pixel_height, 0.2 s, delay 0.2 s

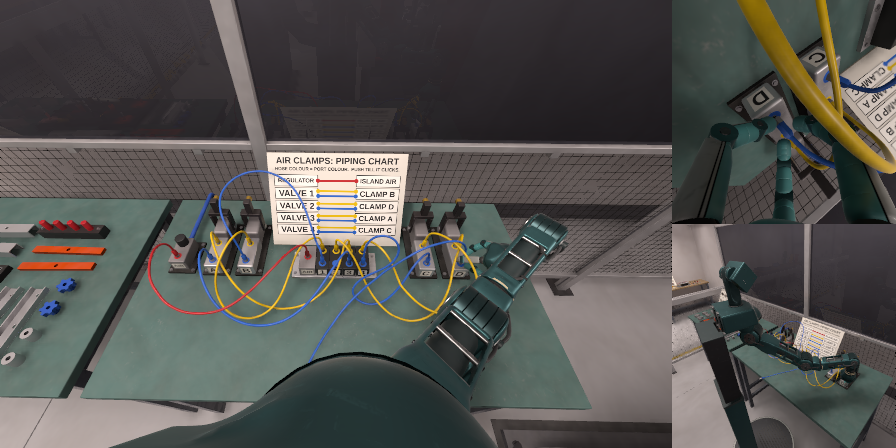R 373 663 408, -34 78 52, -43 -63 65, 24, tips 0 -20 152, 18 10 153, -18 10 153. Base. Head 13 51. Camera 750, 0 78 63, 100 0 0

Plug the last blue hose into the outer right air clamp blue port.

R464257089497499497501t500500500i501501500m500500500 B500500500 E500500
